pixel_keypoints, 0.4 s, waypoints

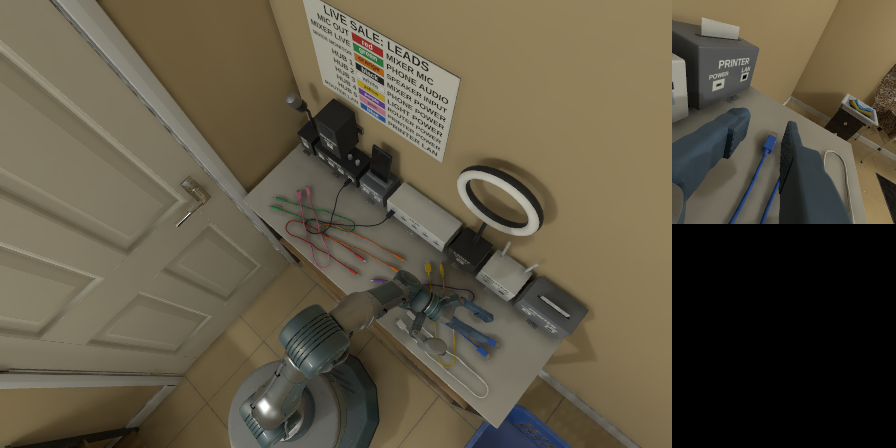R 393 299 1053, 86 51 0, -47 80 -37, 40. Base. Camera 2046, -14 -37 -92

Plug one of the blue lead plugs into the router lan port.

R611635502652658502643687503 B500500500
